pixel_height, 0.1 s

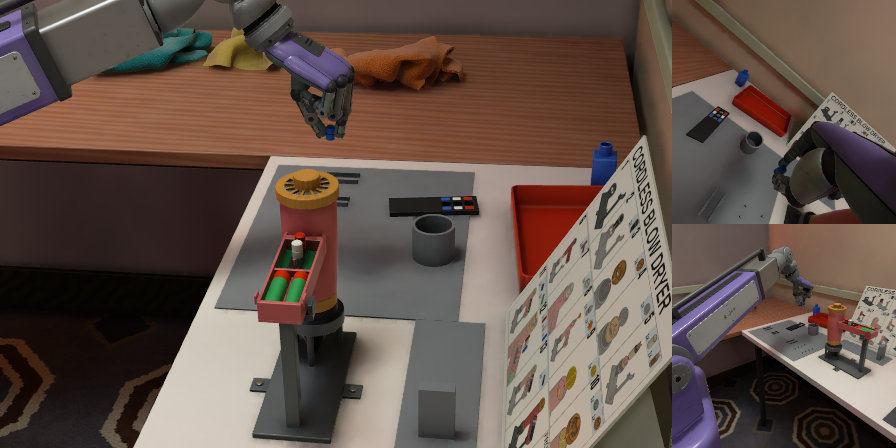R -33 588 1295, 0 100 0, 98 0 -20, 0, tips 15 41 121, 16 64 122, 7 33 74, -8 29 66, -17 31 59. Base. Camera 795, -2 49 87, 100 4 0

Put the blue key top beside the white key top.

R318125234500501500500t500506498i501496499m500500499r500500499l501500501 B500500500
